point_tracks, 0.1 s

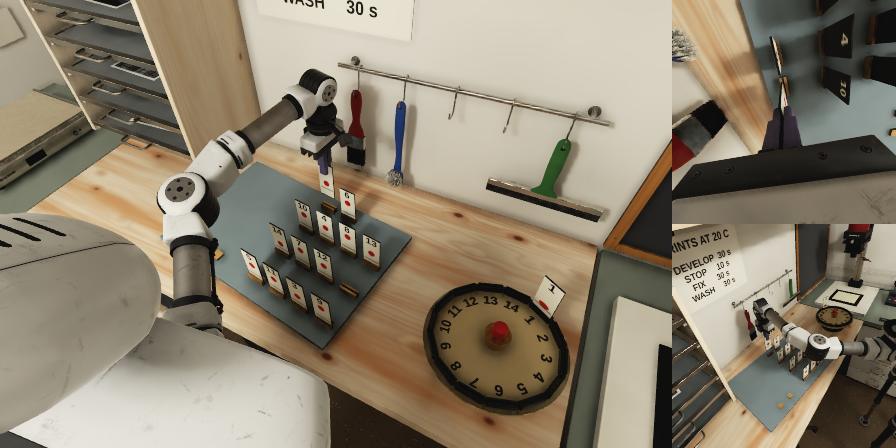R -26 -140 1054, 5 67 74, -59 62 -51, 2. Base. Camera 844, -5 -67 -74
0: (320.7, 127.7, 0.965)
1: (327.1, 165.1, 1.060)
2: (321.8, 170.0, 1.049)
base: (0.000, 0.000, 0.000)

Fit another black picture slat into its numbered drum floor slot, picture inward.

0: (321.7, 105.1, 0.915)
1: (328.0, 146.8, 1.010)
2: (323.0, 151.2, 0.999)
